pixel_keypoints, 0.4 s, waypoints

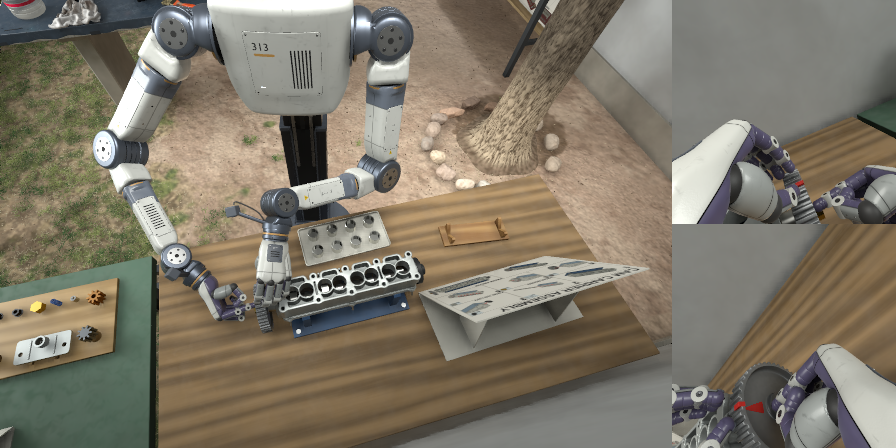R -208 205 848, 99 5 12, -5 100 -1, 0, tips 21 44 80, 18 44 123, 6 44 75, -10 40 66, -23 38 59. L -179 168 794, -29 80 52, -21 -58 79, 13, tips 15 -33 124, 21 -61 126, 4 -61 125, -12 -62 122, -28 -64 109. Base. Camera 950, 1 -49 -87

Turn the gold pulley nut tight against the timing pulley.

R369631504419627504419639504t500501500i499508502m500500500r500500500l500500500 L434551507424598511424618504t496509501i500500500m500500500r500500499l500500500 B500500500
